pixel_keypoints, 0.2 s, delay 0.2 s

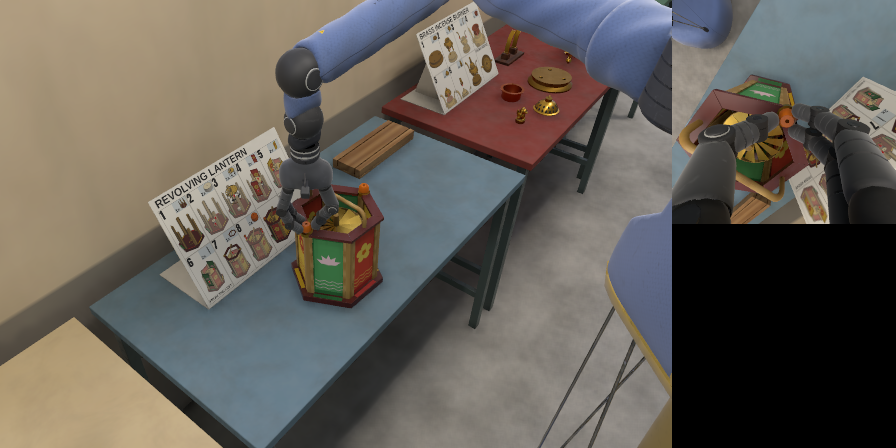R -63 -5 1283, 0 75 66, -100 -3 3, 14, tips 0 -18 176, 15 19 177, -15 17 177. Base. Camera 1078, 0 -76 -65

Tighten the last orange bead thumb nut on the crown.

R469432499475499497467494502t500505498i500495498m500496498 B500500500
